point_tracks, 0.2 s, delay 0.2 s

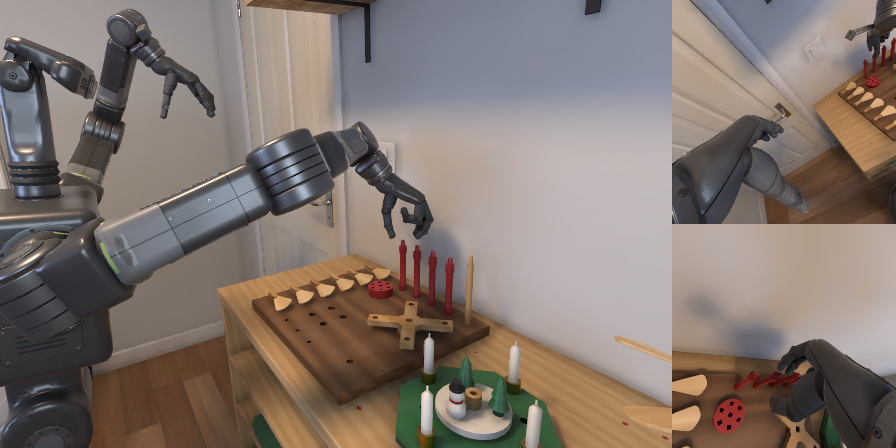R 151 18 870, 3 96 27, 100 -4 1, 39, tips 15 20 124, 24 74 125, 6 74 125, -10 40 66, -21 39 59. L -377 -283 1007, 4 96 27, -86 17 -49, 96, tips 15 12 123, 21 -106 124, 4 -106 125, -13 -107 122, -28 -104 102. Base. Camera 437, -4 -96 -27
0: (404.5, 177.1, 0.837)
1: (390.3, 231.7, 0.870)
2: (417.1, 230.6, 0.870)
3: (0.015, 0.020, 0.124)
4: (0.024, 0.074, 0.125)
5: (0.006, 0.074, 0.125)
6: (-0.010, 0.040, 0.066)
7: (-0.021, 0.039, 0.059)
10: (180.2, 61.6, 0.975)
11: (162.8, 112.9, 0.979)
12: (210.1, 111.2, 1.035)
13: (0.015, 0.012, 0.123)
14: (0.021, -0.106, 0.124)
15: (0.004, -0.106, 0.125)
16: (-0.013, -0.107, 0.122)
17: (-0.028, -0.104, 0.102)
base: (0.000, 0.000, 0.000)

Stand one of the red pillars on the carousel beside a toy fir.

0: (401.1, 177.5, 0.876)
1: (388.2, 229.9, 0.908)
2: (413.6, 228.6, 0.909)
5: (0.006, 0.075, 0.125)
10: (180.0, 61.6, 0.975)
11: (162.6, 112.9, 0.978)
12: (209.9, 111.2, 1.035)
